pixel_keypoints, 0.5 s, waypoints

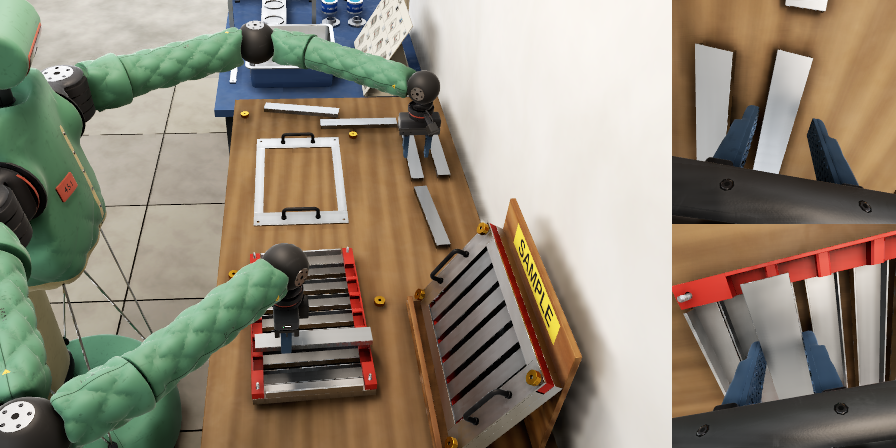R -103 235 1367, -4 75 66, -11 -66 74, 35. L 227 -203 1903, -2 75 66, -100 2 -5, 48. Base. Camera 1154, 2 -75 -66

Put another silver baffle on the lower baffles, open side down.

R445633492444706494443678490 L582338501566392500590392500 B500500500
